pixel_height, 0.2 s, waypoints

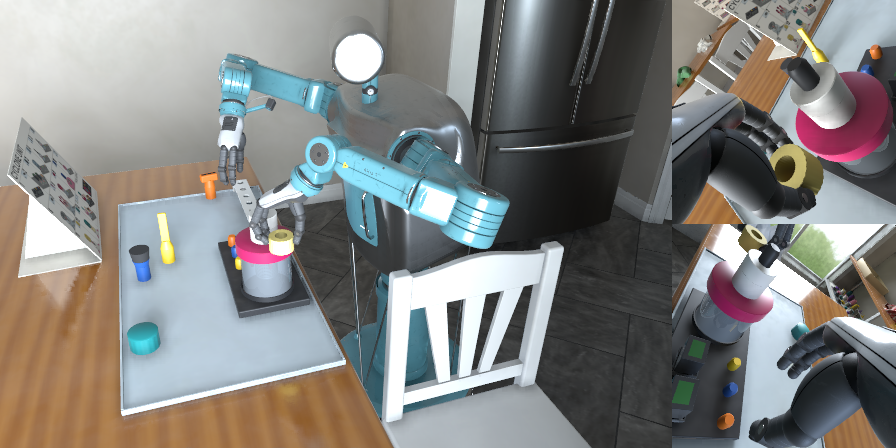R -245 587 1304, -1 100 -2, -15 -2 -99, 60, tips 15 9 124, 21 84 126, 4 84 126. L -111 600 1024, 0 100 0, 98 0 -20, 44, tips 16 -16 125, 21 -75 126, 4 -75 126. Base. Camera 804, 0 49 87, 100 0 0

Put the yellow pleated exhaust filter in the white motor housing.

R225169187501474499501t500499500i500500500m500500500 L269193281500499499485t500497500i500503500m500502500 B499501500
